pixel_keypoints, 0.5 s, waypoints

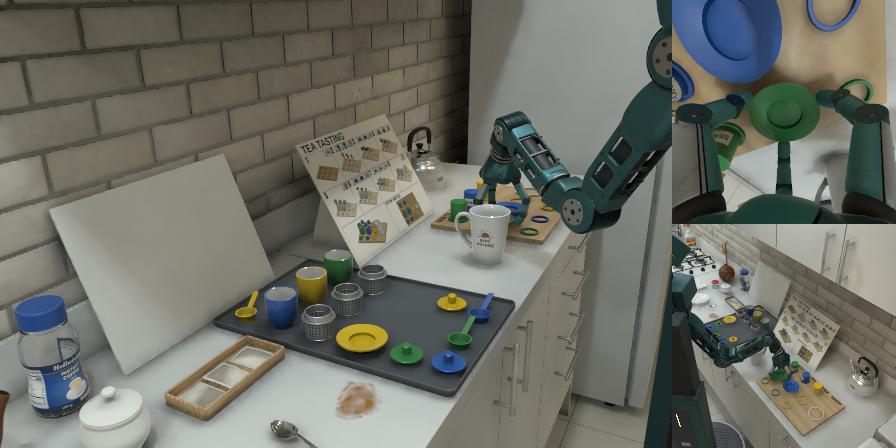R 399 -19 1476, 3 94 34, 1 34 -94, 83, tips 0 -49 152, 44 25 152, -44 25 152. Base. Camera 539, -5 -94 -34

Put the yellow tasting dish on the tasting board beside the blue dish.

R662417500653476503666498496t500495500i505502500m496503500 B500500500
